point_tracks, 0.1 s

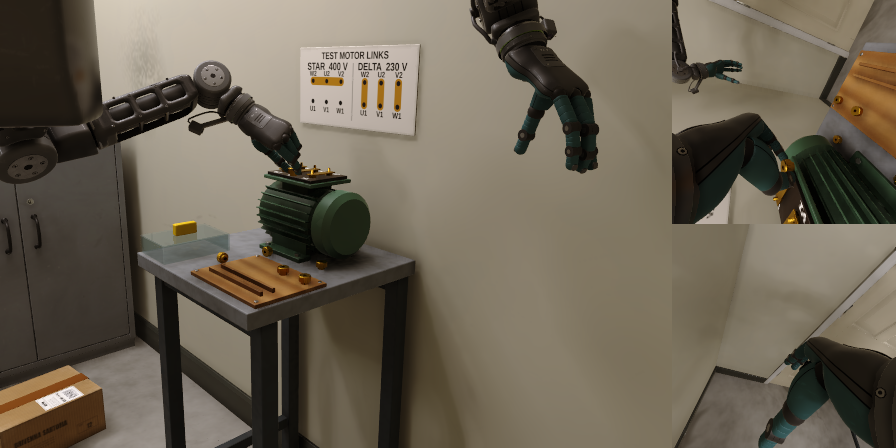R 286 -94 734, 0 95 30, 41 27 -87, 96, tips 15 -12 123, 21 106 124, 4 106 125, -13 107 122. L -89 -111 1113, 46 64 62, -68 -20 71, 8, tips 15 -32 124, 15 -63 125, 6 -45 63, -11 -43 56. Base. Camera 370, 2 -97 -26
0: (562.9, 57.1, 0.698)
1: (520.7, 145.3, 0.784)
2: (586.5, 159.6, 0.683)
3: (0.015, -0.012, 0.123)
4: (0.021, 0.106, 0.124)
5: (0.004, 0.106, 0.125)
6: (-0.013, 0.107, 0.122)
10: (258.0, 122.7, 1.038)
11: (286.3, 166.6, 1.123)
12: (294.8, 168.4, 1.103)
13: (0.015, -0.032, 0.124)
14: (0.015, -0.063, 0.125)
15: (0.006, -0.045, 0.063)
16: (-0.011, -0.043, 0.056)
base: (0.000, 0.000, 0.000)

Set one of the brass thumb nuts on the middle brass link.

0: (562.7, 57.1, 0.698)
1: (520.6, 145.3, 0.784)
2: (586.3, 159.6, 0.683)
10: (268.7, 105.6, 1.071)
11: (296.4, 150.0, 1.152)
12: (302.5, 151.1, 1.138)
13: (0.016, -0.046, 0.119)
14: (0.018, -0.049, 0.120)
